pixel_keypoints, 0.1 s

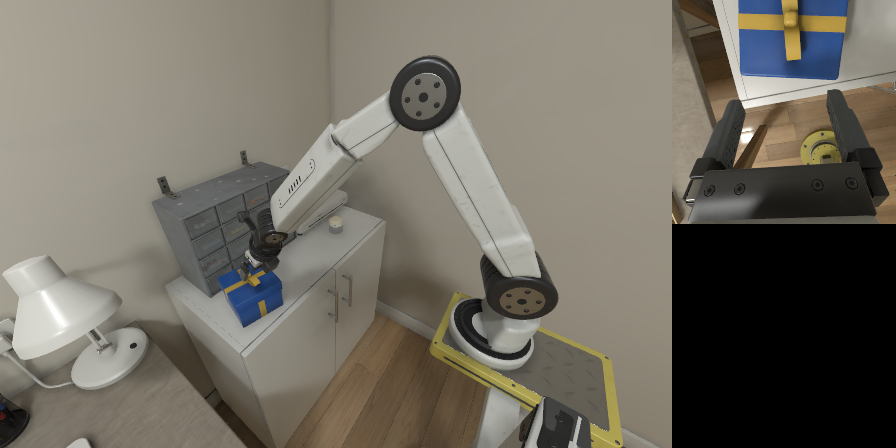R -194 108 659, -37 55 75, 65 -42 63, 68. Camera 666, 0 -83 -55

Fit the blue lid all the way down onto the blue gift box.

done
